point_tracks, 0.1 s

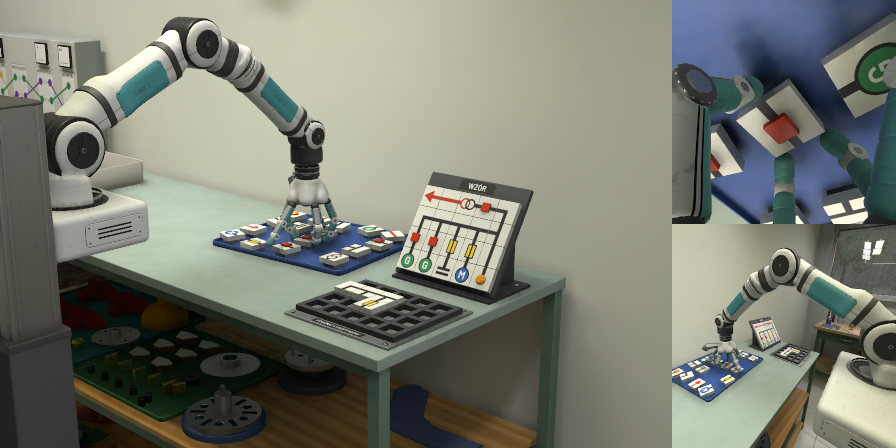R -66 33 2411, 1 96 27, 85 13 -51, 61, tips 0 -38 147, 110 -35 132, 23 31 147, -22 31 147, -110 -36 132. Base. Camera 1574, -1 -96 -27
0: (306.4, 188.1, 2.378)
1: (293.3, 234.4, 2.431)
2: (321.6, 239.1, 2.390)
3: (0.000, -0.038, 0.147)
4: (0.110, -0.035, 0.132)
5: (0.023, 0.031, 0.147)
6: (-0.022, 0.031, 0.147)
7: (-0.110, -0.036, 0.132)
base: (0.000, 0.000, 0.000)

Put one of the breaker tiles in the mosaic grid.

0: (306.4, 188.0, 2.378)
1: (295.2, 234.6, 2.428)
2: (319.6, 238.6, 2.393)
3: (0.000, -0.032, 0.147)
4: (0.116, -0.037, 0.126)
5: (0.020, 0.026, 0.147)
6: (-0.019, 0.026, 0.147)
7: (-0.116, -0.038, 0.126)
